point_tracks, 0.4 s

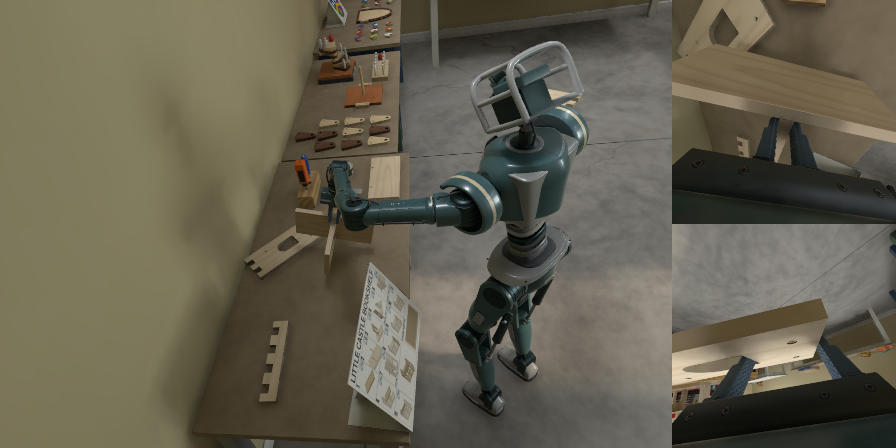R 773 -586 2054, 57 7 82, -76 -34 55, 84. L -8 -17 1743, -9 84 54, 99 15 -6, 18. Base. Camera 1386, -17 -71 -68
0: (503.0, 81.5, 1.955)
1: (522.0, 92.3, 2.025)
2: (499.0, 87.9, 2.083)
10: (336.0, 190.4, 1.679)
11: (337.9, 219.2, 1.742)
12: (328.0, 217.8, 1.745)
base: (0.000, 0.000, 0.000)

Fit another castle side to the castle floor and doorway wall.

0: (502.9, 81.2, 1.954)
1: (521.1, 91.6, 2.025)
2: (500.3, 87.9, 2.078)
10: (321.0, 202.2, 1.653)
11: (324.7, 229.1, 1.725)
12: (319.3, 229.7, 1.722)
